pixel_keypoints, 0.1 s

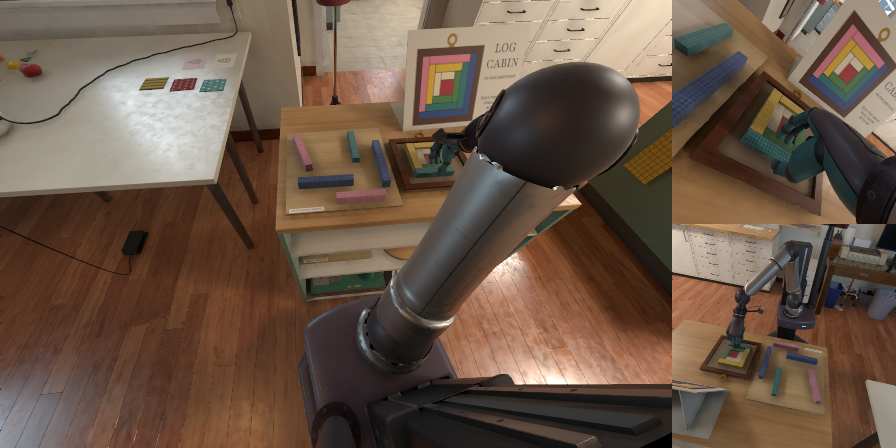R 307 -178 729, -1 56 83, -7 -83 55, 31, tips 15 24 124, 24 70 126, 6 70 125, -10 40 62, -22 40 58. Base. Camera 560, 0 -55 -83

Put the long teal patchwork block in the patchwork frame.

R618342463603409463598388472t500500500i500501500m500500500r500500502l500500501
